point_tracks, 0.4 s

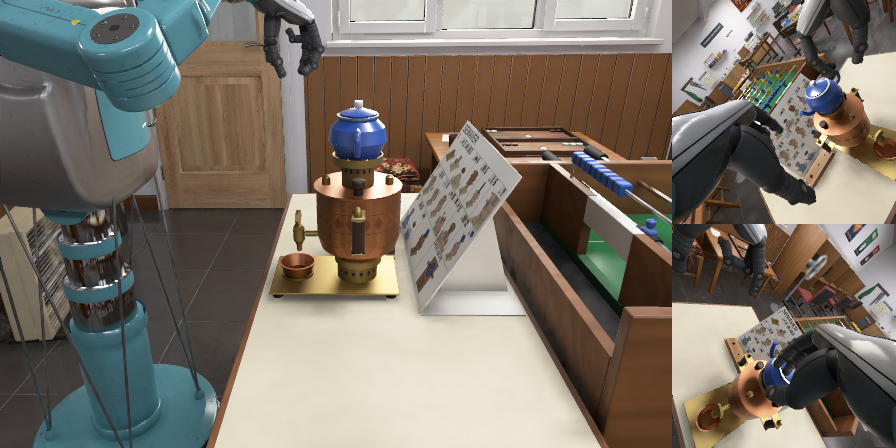R -75 -271 907, 2 90 44, 88 -23 42, 26, tips 15 26 124, 24 68 126, 6 67 125. L -90 -347 1063, 9 93 36, -92 -6 39, 61, tips 15 5 124, 15 -98 125, 6 -43 74. Base. Camera 529, -1 -92 -40
0: (287.7, -7.6, 0.854)
1: (279.7, 68.9, 0.897)
2: (303.8, 66.2, 0.916)
3: (0.015, 0.026, 0.124)
4: (0.024, 0.068, 0.126)
5: (0.006, 0.067, 0.125)
10: (283.5, -10.2, 1.020)
11: (273.8, 55.0, 1.079)
12: (308.7, 52.4, 1.048)
13: (0.015, 0.005, 0.124)
14: (0.015, -0.098, 0.125)
15: (0.006, -0.043, 0.074)
base: (0.000, 0.000, 0.000)

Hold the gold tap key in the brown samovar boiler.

0: (288.8, -7.2, 0.854)
1: (280.6, 69.3, 0.897)
2: (304.7, 66.6, 0.917)
10: (284.4, -9.9, 1.020)
11: (274.5, 55.3, 1.079)
12: (309.5, 52.7, 1.048)
15: (0.006, -0.043, 0.073)
base: (-0.015, 0.000, 0.002)
